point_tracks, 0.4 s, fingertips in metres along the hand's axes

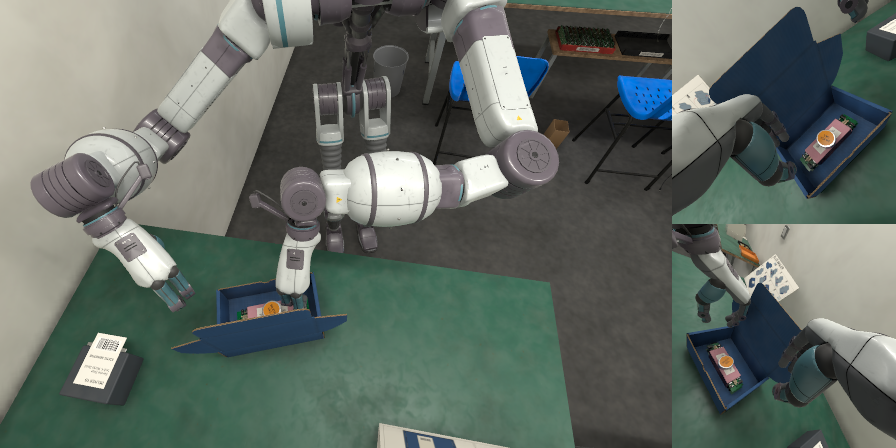R -318 122 693, 5 56 82, 65 61 -45, 31, tips 22 32 153, 30 84 154, 6 84 154. L -88 139 795, 3 42 91, 9 -91 41, 40, tips 22 -28 153, 30 -88 155, 6 -88 155. Base. Camera 930, -2 -50 -86
0: (146.7, 254.5, 0.594)
1: (171.0, 275.1, 0.704)
2: (182.2, 292.7, 0.681)
3 thumb: (0.022, 0.032, 0.153)
4 index: (0.030, 0.084, 0.154)
5 middle: (0.006, 0.084, 0.154)
10: (289.0, 268.0, 0.686)
11: (298.6, 271.0, 0.807)
12: (295.0, 296.5, 0.782)
13 thumb: (0.022, -0.028, 0.153)
14 index: (0.030, -0.088, 0.155)
15 middle: (0.006, -0.088, 0.155)
base: (0.000, 0.000, 0.000)

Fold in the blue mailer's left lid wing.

0: (179.8, 250.2, 0.549)
1: (203.5, 275.2, 0.657)
2: (210.3, 295.6, 0.630)
3 thumb: (0.022, 0.033, 0.153)
4 index: (0.029, 0.083, 0.155)
5 middle: (0.006, 0.083, 0.155)
10: (322.2, 272.8, 0.633)
11: (326.9, 273.9, 0.753)
12: (325.6, 296.0, 0.737)
13 thumb: (0.022, -0.032, 0.153)
14 index: (0.030, -0.080, 0.155)
15 middle: (0.006, -0.080, 0.155)
